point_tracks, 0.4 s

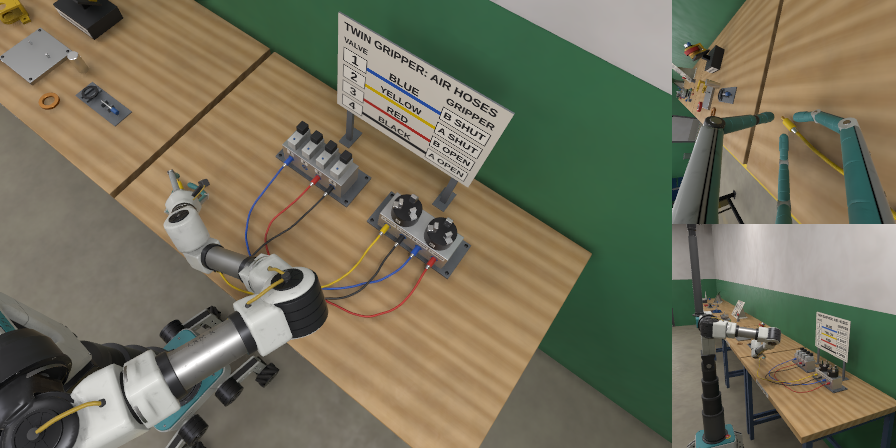R -434 -111 1203, -34 -42 84, 26 82 52, 34, tips 0 -24 199, 20 12 199, -20 11 199. Camera 1998, 1 -38 -92
0: (182.0, 199.5, 1.103)
1: (175.8, 175.0, 1.190)
2: (184.4, 191.7, 1.217)
3: (0.000, -0.024, 0.199)
4: (0.020, 0.012, 0.199)
5: (-0.020, 0.011, 0.199)

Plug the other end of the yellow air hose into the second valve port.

0: (180.6, 200.2, 1.135)
1: (174.4, 177.8, 1.223)
2: (181.9, 191.7, 1.247)
3: (0.000, -0.020, 0.199)
4: (0.017, 0.010, 0.199)
5: (-0.018, 0.010, 0.199)
